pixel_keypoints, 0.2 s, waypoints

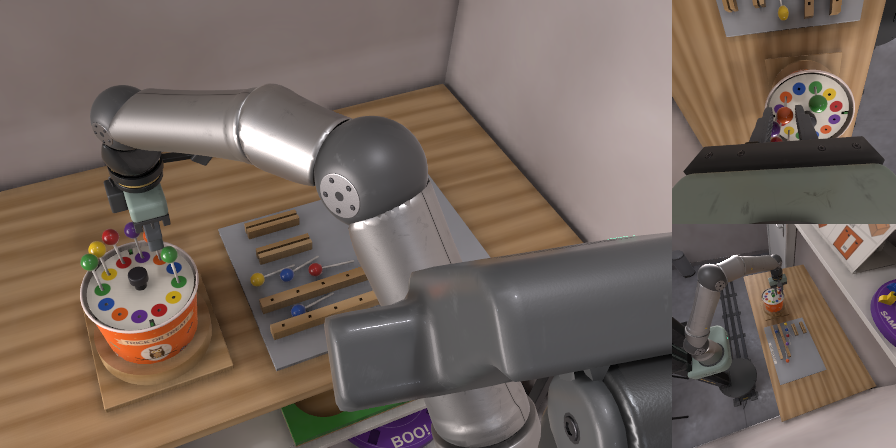R -268 12 977, -6 62 78, 39 73 -56, 31. Camera 944, 3 -67 -74

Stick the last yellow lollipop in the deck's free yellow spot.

R303422496312488496320527495
